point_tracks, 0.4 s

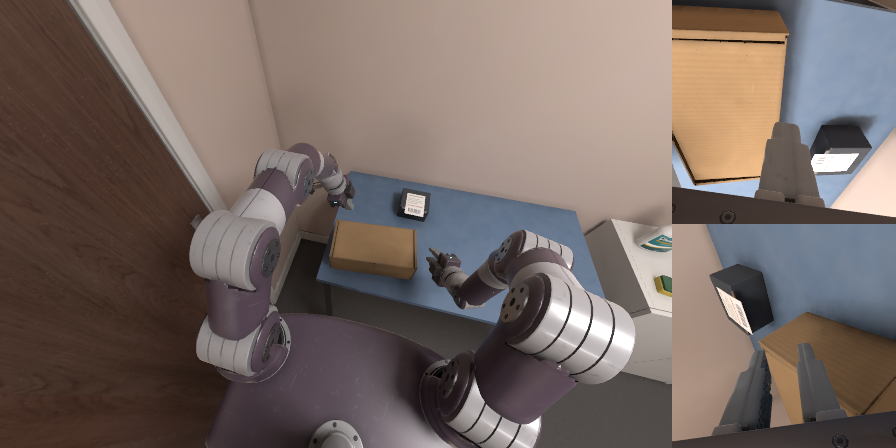R 333 108 880, -7 -36 93, -15 92 35, 26. L 45 -63 894, 35 43 83, 24 -90 36, 0. Base. Camera 1717, 0 -57 -82
0: (448.7, 273.3, 0.769)
1: (433.6, 248.4, 0.872)
2: (429.9, 260.0, 0.888)
10: (336.0, 186.3, 0.794)
11: (348.5, 202.6, 0.898)
12: (347.2, 207.6, 0.891)
base: (0.000, 0.000, 0.000)

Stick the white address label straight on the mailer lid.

0: (446.8, 275.4, 0.782)
1: (432.2, 250.6, 0.885)
2: (428.6, 262.1, 0.901)
10: (336.0, 186.1, 0.794)
11: (348.6, 202.1, 0.898)
12: (347.1, 208.0, 0.890)
